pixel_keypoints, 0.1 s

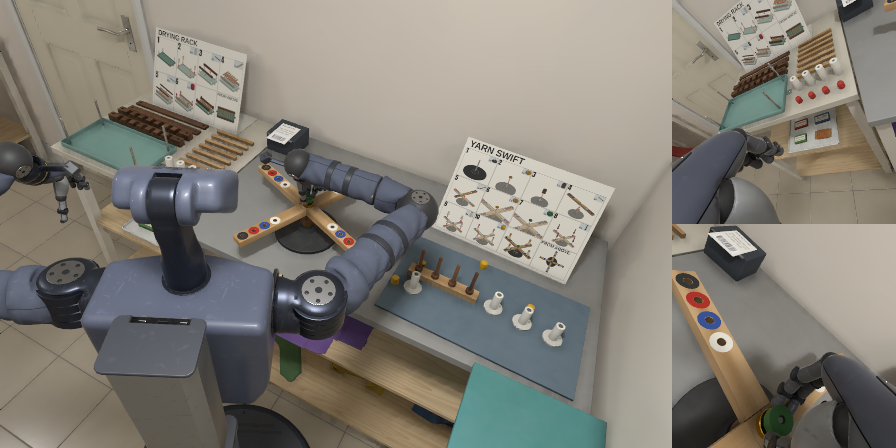R -82 -77 1330, -7 72 69, 36 -63 69, 22, tips 16 28 124, 23 65 125, 6 65 125, -10 42 56, -22 41 51. L -630 -55 1102, -7 72 69, -1 69 -72, 96, tips 15 12 123, 21 -106 124, 4 -106 125, -13 -107 122, -28 -104 102. Base. Camera 1009, 7 -72 -69

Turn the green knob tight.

R472408501468462505475456496t500501500i500500500r500500500l501499500 L222404500 B500500500
